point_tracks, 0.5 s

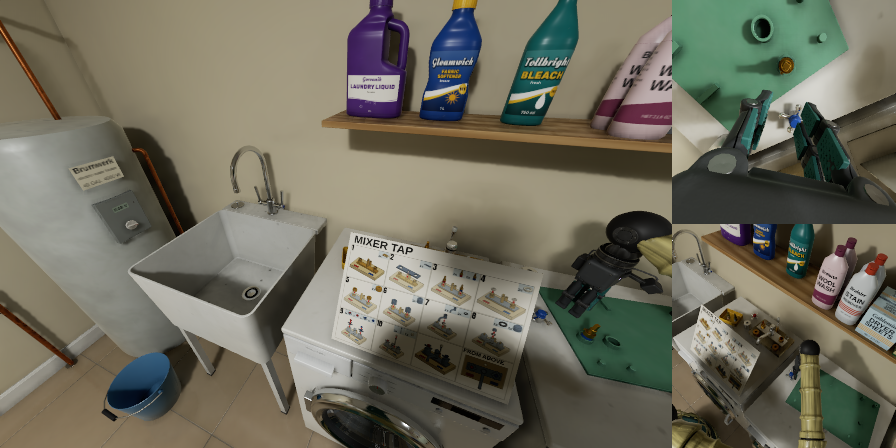R 633 207 618, 2 83 56, -91 24 -33, 40. Base. Camera 1477, -1 -83 -56
0: (603.5, 268.9, 0.550)
1: (581.7, 297.6, 0.628)
2: (568.4, 305.6, 0.608)
base: (0.000, 0.000, 0.000)

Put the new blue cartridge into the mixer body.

0: (612.7, 272.8, 0.543)
1: (591.4, 302.9, 0.616)
2: (574.4, 308.5, 0.603)
